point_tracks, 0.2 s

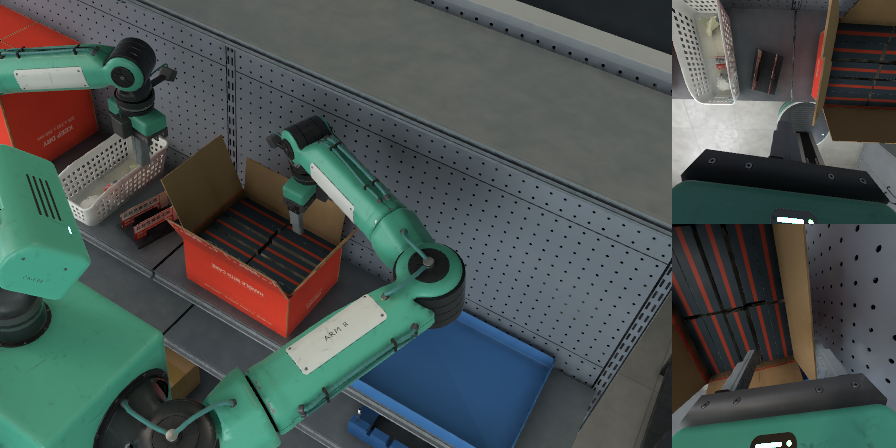R -49 -23 1418, 0 59 80, 55 -67 50, 80. L -369 -126 1369, -9 70 71, 75 51 -41, 0. Base. Camera 1182, 9 -70 -71
0: (308.4, 172.0, 1.321)
1: (295.7, 228.7, 1.393)
2: (324.3, 194.9, 1.442)
10: (135.2, 105.7, 1.284)
11: (145.2, 159.6, 1.365)
12: (138.5, 154.7, 1.373)
base: (0.000, 0.000, 0.000)

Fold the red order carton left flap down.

0: (297.3, 183.8, 1.301)
1: (283.1, 242.0, 1.367)
2: (312.7, 208.7, 1.421)
10: (159.5, 97.8, 1.320)
11: (168.5, 150.5, 1.402)
12: (161.4, 146.0, 1.409)
